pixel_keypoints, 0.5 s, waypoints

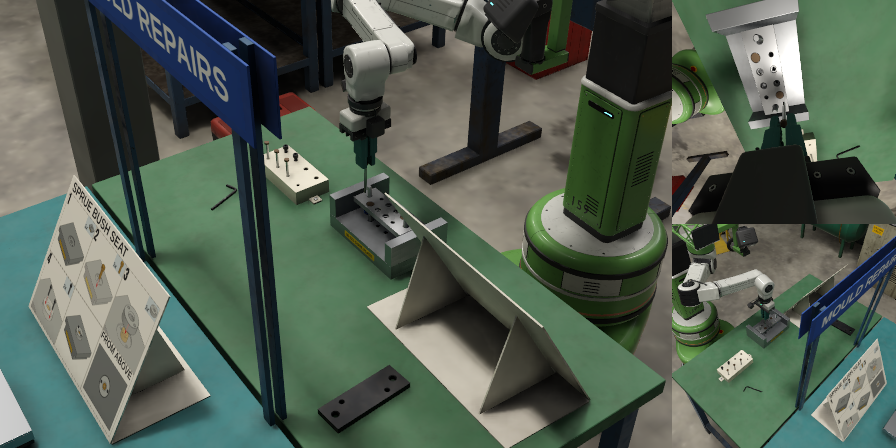R 61 -134 1887, 2 79 61, -83 36 -43, 10. Base. Camera 2103, -3 -79 -61

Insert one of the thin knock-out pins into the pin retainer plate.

R541350497545421495537426498 B500500500
